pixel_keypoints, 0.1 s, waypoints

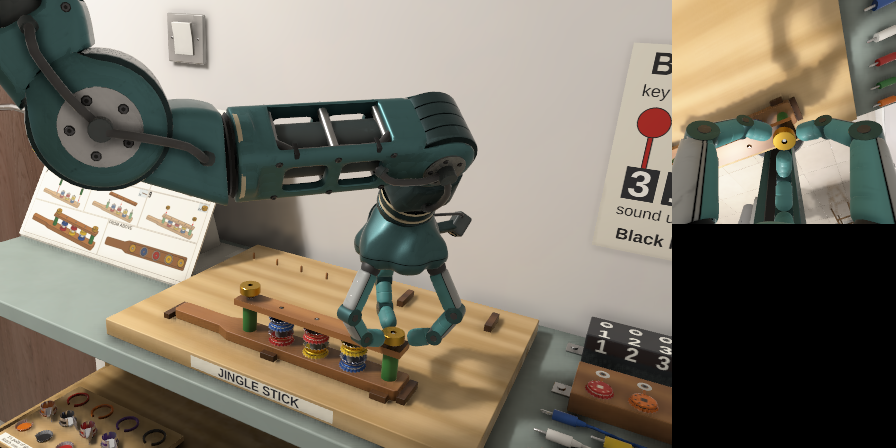R 62 128 639, -4 96 29, 14 29 -95, 31, tips 0 -24 137, 21 12 137, -21 12 136. Base. Camera 414, 5 -94 -33

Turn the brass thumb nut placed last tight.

R564517499551657496561688502t500503500i498498500m502499500 B500500500
